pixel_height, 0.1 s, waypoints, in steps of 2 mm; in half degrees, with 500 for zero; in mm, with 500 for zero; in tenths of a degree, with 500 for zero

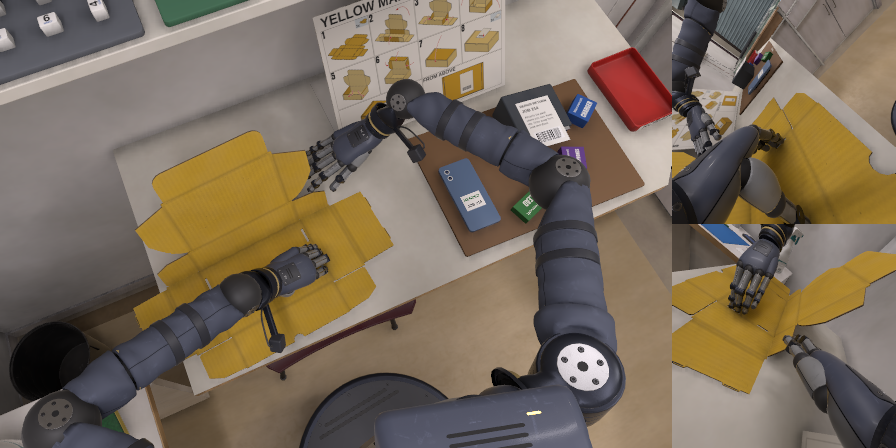R 31 1046 514, -5 100 -2, -93 -5 -37, 30, tips 56 104 75, 35 143 94, 4 153 102, -18 145 98, -40 123 85. L -74 1071 282, -7 97 21, -88 4 -47, 96, tips 15 16 122, 21 -103 125, 4 -107 125, -13 -107 122, -28 -104 102. Base. Camera 1945, 0 94 35, 100 0 0

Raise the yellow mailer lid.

R383163463500501500499t499500500i491498504m500499501l501500500 L297282428499501497494t504482504i503512503m500500500 B500500500
